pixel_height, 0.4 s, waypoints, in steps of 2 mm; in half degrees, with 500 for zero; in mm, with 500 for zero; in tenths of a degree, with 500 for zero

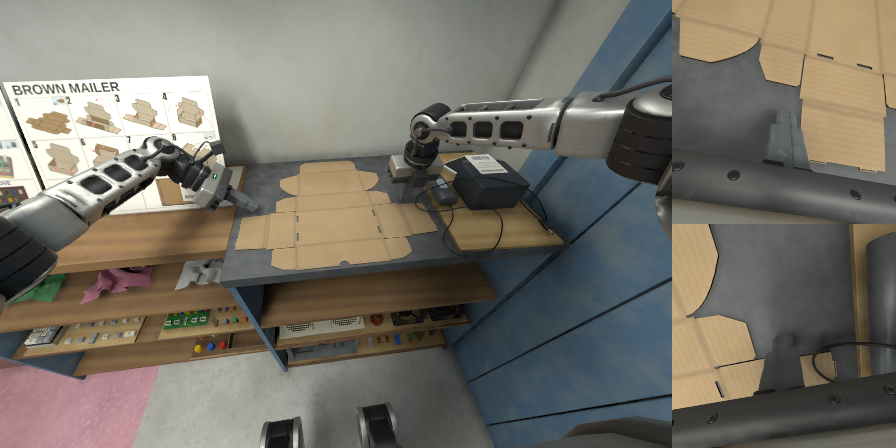R 181 396 488, -2 98 17, 99 0 12, 0. L -212 393 444, 70 71 8, 12 0 -99, 0. Base. Camera 1234, 0 72 69, 100 0 0

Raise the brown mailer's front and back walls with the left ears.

R408208417500500500501 L248221417500500500500 B500500500
